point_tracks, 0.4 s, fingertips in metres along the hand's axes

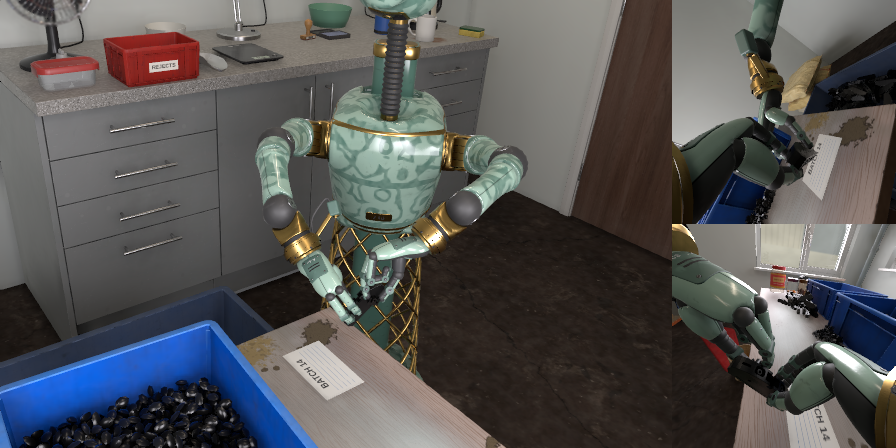R 28 140 1066, 54 68 50, 17 50 -85, 12, tips 11 24 105, 18 47 105, 3 51 105. L 64 115 1058, -28 94 21, 93 21 32, 7, tips 15 -26 105, 13 -53 105, 5 -38 53. Camera 1474, 6 -88 -47
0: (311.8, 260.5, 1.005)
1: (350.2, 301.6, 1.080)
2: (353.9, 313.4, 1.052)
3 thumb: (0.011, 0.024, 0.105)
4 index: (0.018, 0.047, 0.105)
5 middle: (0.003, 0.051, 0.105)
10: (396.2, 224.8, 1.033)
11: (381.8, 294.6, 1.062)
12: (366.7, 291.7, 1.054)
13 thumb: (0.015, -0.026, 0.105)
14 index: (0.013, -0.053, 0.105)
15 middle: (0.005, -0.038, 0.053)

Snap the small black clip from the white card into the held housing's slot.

0: (308.5, 256.2, 1.016)
1: (342.8, 302.4, 1.086)
2: (344.7, 309.8, 1.069)
3 thumb: (0.018, 0.041, 0.099)
4 index: (0.017, 0.042, 0.103)
5 middle: (0.003, 0.046, 0.103)
10: (401.5, 226.5, 1.024)
11: (384.7, 296.4, 1.053)
12: (373.7, 294.3, 1.046)
13 thumb: (0.015, -0.031, 0.104)
14 index: (0.014, -0.049, 0.104)
